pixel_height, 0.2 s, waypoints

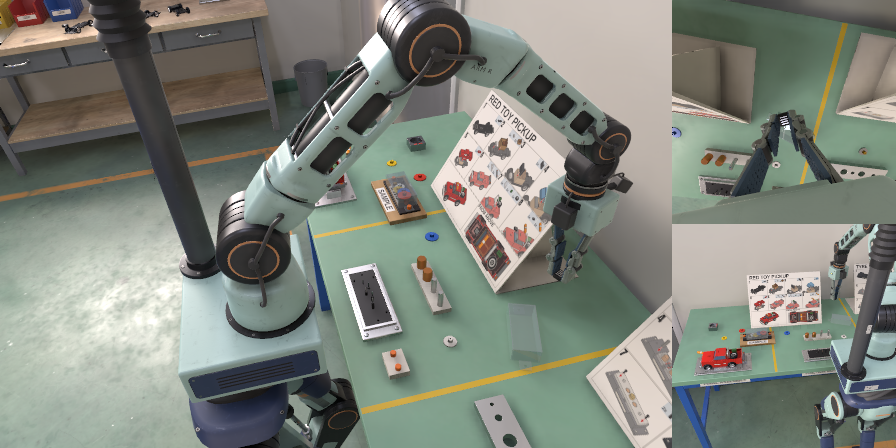R 364 695 677, 0 100 0, 58 0 -81, 17. Base. Camera 835, -6 63 77, 100 9 0

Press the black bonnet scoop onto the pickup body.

R532274142499489501483
